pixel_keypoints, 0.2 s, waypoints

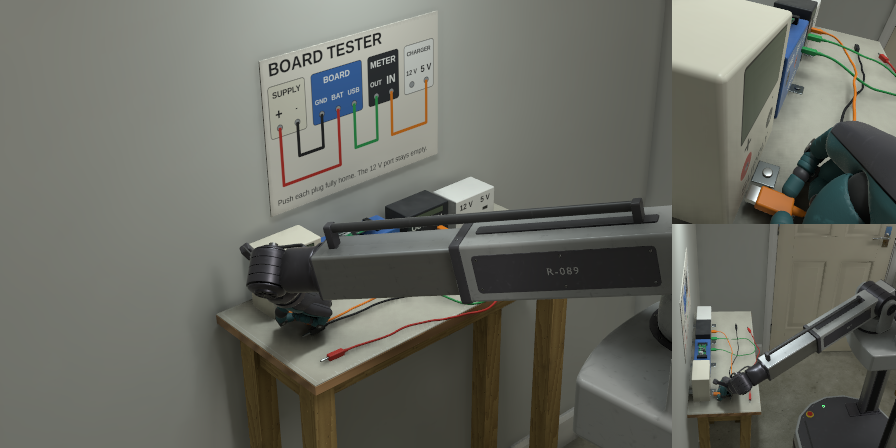R -71 173 1931, -25 66 71, 84 -22 50, 0, tips 17 34 104, 19 61 104, 6 33 77, -8 30 70, -17 31 63. Base. Camera 1041, -4 -89 -46

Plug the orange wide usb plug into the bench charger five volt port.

R474581502452645502464639503t501502499i501496498m500500500r499500499l501500500
